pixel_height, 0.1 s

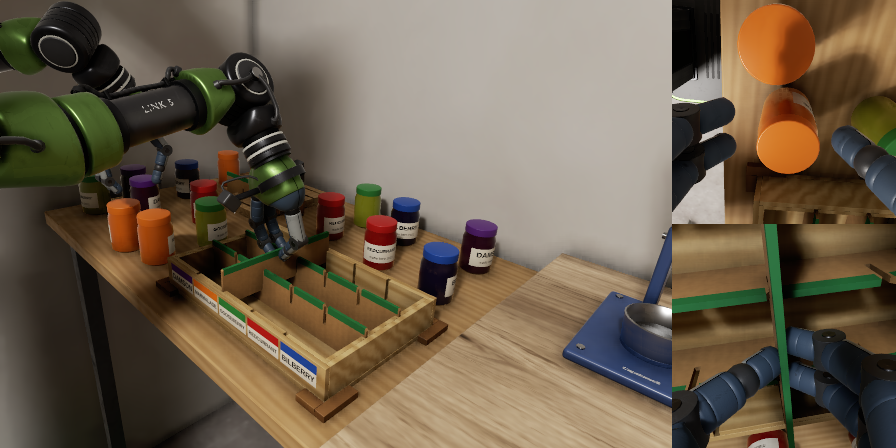R -68 295 612, 3 98 21, -72 -13 68, 0, tips 0 -8 144, 12 6 146, -12 6 146. L -333 239 746, 0 100 1, 69 0 72, 56, tips 0 37 145, 12 -36 146, -12 -36 147. Base. Camera 380, 2 38 93, 100 -5 0

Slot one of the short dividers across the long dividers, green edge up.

R280253078500500500500t500522488i500479489m500479489 L135179141500500500501t500500500i500500500m500499500 B500500500
